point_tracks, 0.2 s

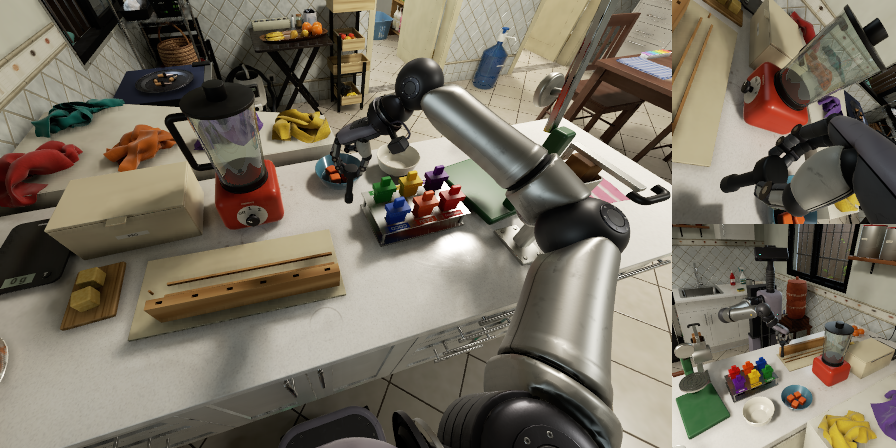R 29 -114 550, 0 64 77, -93 -28 23, 23, tips 13 20 104, 20 55 105, 5 56 105, -8 35 48. Base. Head -16 50. Camera 564, 0 -64 -77
0: (352.1, 111.8, 0.458)
1: (359.3, 170.0, 0.545)
2: (339.5, 165.2, 0.555)
3: (0.013, 0.020, 0.104)
4: (0.020, 0.055, 0.105)
5: (0.005, 0.056, 0.105)
6: (-0.008, 0.035, 0.048)
base: (0.000, 0.000, 0.000)
head: (-0.283, 0.880)

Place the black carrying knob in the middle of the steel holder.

0: (387.4, 103.1, 0.466)
1: (385.4, 160.7, 0.556)
2: (372.1, 158.2, 0.561)
3: (0.015, 0.041, 0.098)
4: (0.019, 0.045, 0.102)
5: (0.005, 0.046, 0.101)
